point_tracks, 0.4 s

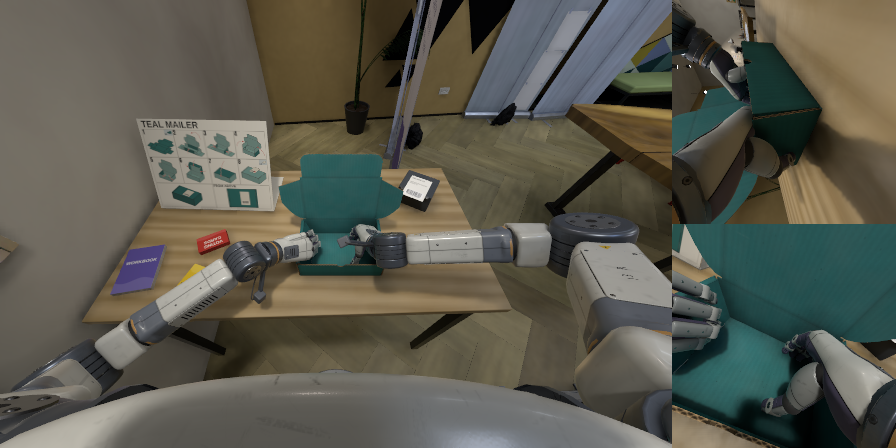R 57 79 705, -26 56 78, 1 -81 59, 80, tips 19 -1 124, 21 93 126, 4 95 124, -11 94 121, -28 96 106. L -101 65 700, 1 -17 98, -100 0 1, 19, tips 16 -34 123, 20 -70 125, 4 -67 124, -13 -66 122, -28 -68 110. Base. Head 0 52. Camera 1400, 0 -62 -79
0: (367.3, 227.2, 0.610)
1: (353.6, 262.6, 0.675)
2: (352.5, 234.7, 0.734)
3: (0.019, -0.001, 0.124)
4: (0.021, 0.093, 0.126)
5: (0.004, 0.095, 0.124)
6: (-0.011, 0.094, 0.121)
7: (-0.028, 0.096, 0.106)
10: (295.8, 256.0, 0.581)
11: (296.4, 243.8, 0.700)
12: (309.0, 243.7, 0.699)
13: (0.016, -0.034, 0.123)
14: (0.020, -0.070, 0.125)
15: (0.004, -0.067, 0.124)
16: (-0.013, -0.066, 0.122)
17: (-0.028, -0.068, 0.110)
base: (0.000, 0.000, 0.000)
head: (0.001, 0.907)

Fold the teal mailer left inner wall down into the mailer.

0: (368.0, 230.7, 0.626)
1: (354.1, 265.4, 0.688)
2: (353.0, 238.5, 0.748)
3: (0.015, 0.000, 0.124)
5: (0.004, 0.094, 0.125)
6: (-0.012, 0.096, 0.122)
7: (-0.028, 0.097, 0.106)
10: (298.6, 245.3, 0.586)
11: (298.6, 243.9, 0.704)
12: (306.4, 244.0, 0.706)
13: (0.017, -0.059, 0.112)
14: (0.021, -0.054, 0.121)
15: (0.005, -0.062, 0.123)
